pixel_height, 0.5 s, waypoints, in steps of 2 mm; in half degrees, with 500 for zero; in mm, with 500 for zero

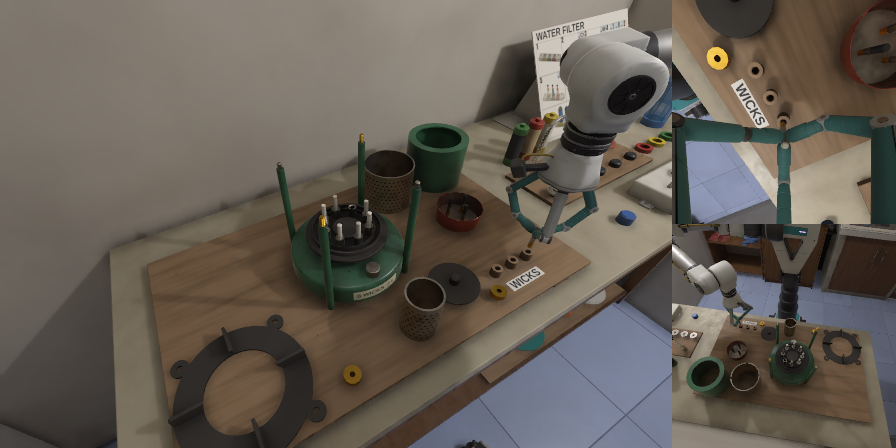R 343 464 422, 0 100 0, 48 0 88, 3, tips 0 -7 166, 7 4 166, -8 4 166. Camera 1322, -3 69 72, 100 5 0

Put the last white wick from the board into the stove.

R452182493500490500497t500506497i491495495m508495495
